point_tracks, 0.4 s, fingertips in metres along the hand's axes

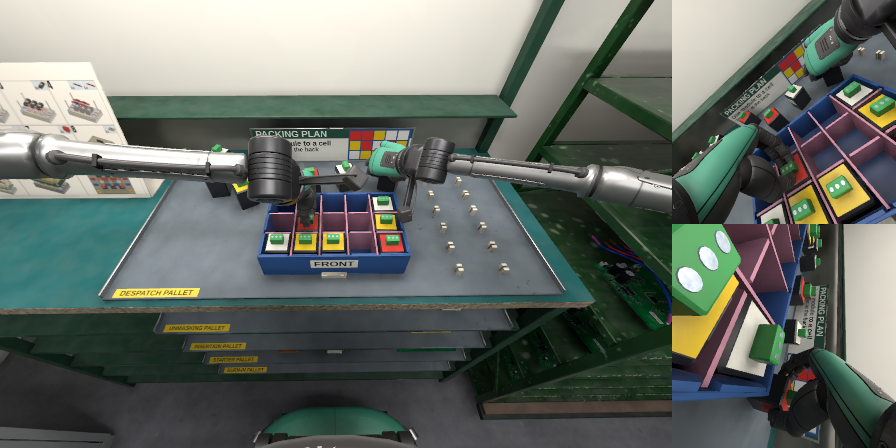R 135 -128 649, 33 0 94, -89 -34 31, 43, tips 15 17 124, 24 75 125, 6 75 125, -10 42 56, -22 41 51. L -59 -16 510, 0 64 77, -1 77 -64, 11, tips 16 -33 124, 25 -59 126, 6 -59 125, -10 -43 56, -22 -42 51. Base. Head -1 43. Camera 461, 0 -66 -75
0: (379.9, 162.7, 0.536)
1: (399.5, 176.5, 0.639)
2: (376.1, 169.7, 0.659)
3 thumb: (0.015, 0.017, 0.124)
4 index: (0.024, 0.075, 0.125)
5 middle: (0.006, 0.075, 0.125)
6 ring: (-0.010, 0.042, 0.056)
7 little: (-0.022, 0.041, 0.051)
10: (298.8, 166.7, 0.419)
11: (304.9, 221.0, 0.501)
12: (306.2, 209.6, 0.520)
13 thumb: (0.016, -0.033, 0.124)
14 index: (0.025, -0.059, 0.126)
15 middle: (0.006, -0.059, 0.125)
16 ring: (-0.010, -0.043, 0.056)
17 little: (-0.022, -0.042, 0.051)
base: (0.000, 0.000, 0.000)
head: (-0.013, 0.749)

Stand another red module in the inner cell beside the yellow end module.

0: (381.1, 155.9, 0.524)
1: (402.7, 171.6, 0.626)
2: (375.3, 163.8, 0.648)
3 thumb: (0.015, 0.011, 0.124)
4 index: (0.024, 0.082, 0.125)
5 middle: (0.006, 0.082, 0.125)
6 ring: (-0.010, 0.041, 0.058)
7 little: (-0.021, 0.041, 0.051)
10: (297.8, 159.0, 0.407)
11: (304.0, 217.8, 0.486)
12: (305.8, 202.8, 0.512)
13 thumb: (0.016, -0.027, 0.124)
14 index: (0.024, -0.067, 0.126)
15 middle: (0.006, -0.066, 0.125)
16 ring: (-0.010, -0.042, 0.057)
17 little: (-0.021, -0.042, 0.051)
